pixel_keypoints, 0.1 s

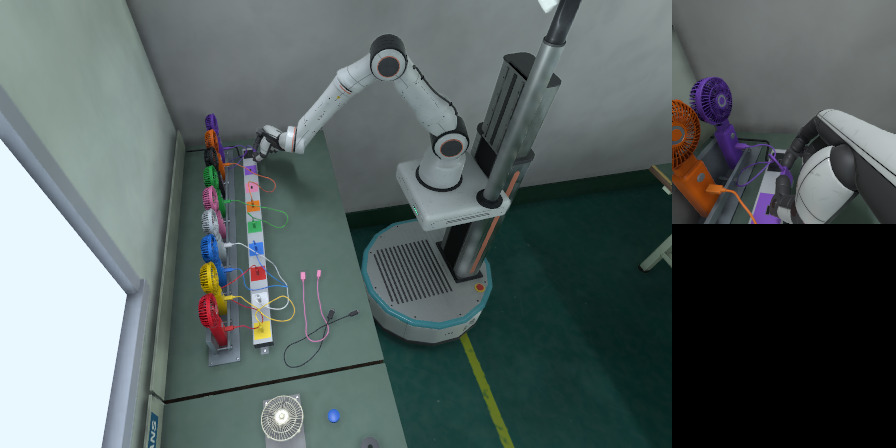R -325 -278 1597, -64 48 60, -5 -81 59, 1, tips 24 50 154, 26 81 156, 9 64 89, -14 60 80, -31 60 72. Base. Camera 1137, -1 -64 -77

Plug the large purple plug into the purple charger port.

R434371501415397497415395493t503514493i503486493m500500500r500500500l501500500 B500500500
